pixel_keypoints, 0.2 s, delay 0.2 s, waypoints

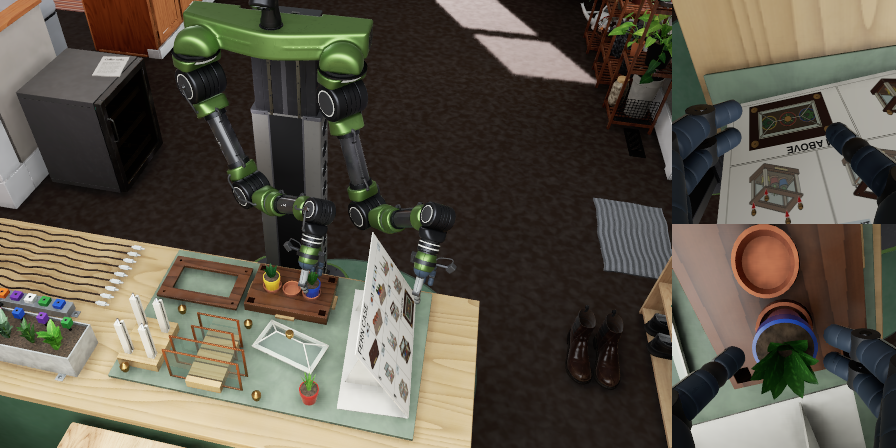R -76 170 1808, 0 72 70, 38 -64 67, 59, tips 0 -39 145, 12 38 146, -12 38 147. L 251 190 1732, 2 75 67, -44 60 -66, 63, tips 0 41 145, 12 -39 147, -12 -40 147. Base. Camera 2301, 1 -72 -69

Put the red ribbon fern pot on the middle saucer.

R466529494461586493473555496t500500500i500501500m500501500 L573535479568597476578572475t500500500i500500500m500500500 B500500500
